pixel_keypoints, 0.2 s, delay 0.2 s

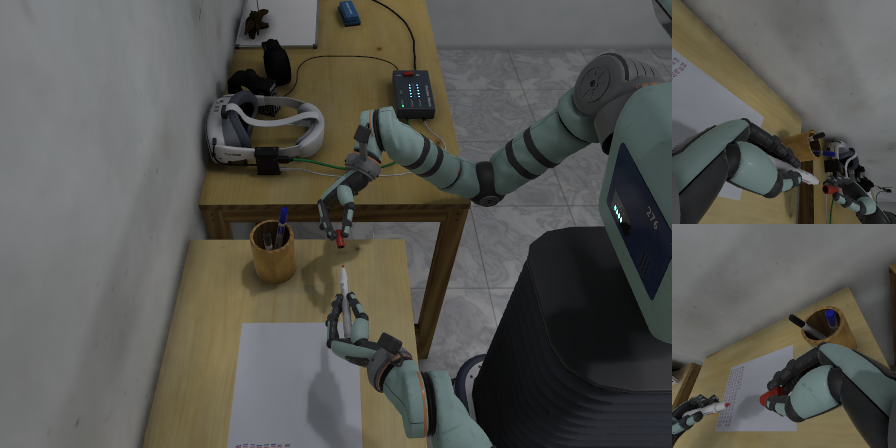R 5 16 882, 9 89 -45, -85 31 43, 3, tips 13 30 104, 21 45 106, 6 46 105. L 14 116 785, -6 -77 63, 82 -40 -42, 3, tips 13 -30 104, 20 -44 105, 5 -48 106. Camera 843, -1 -65 -76

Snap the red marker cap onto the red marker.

R500439498508515476499522474t503517494i497490496m499492496 L515729500514611501503617498t501489496i498505498m500509496
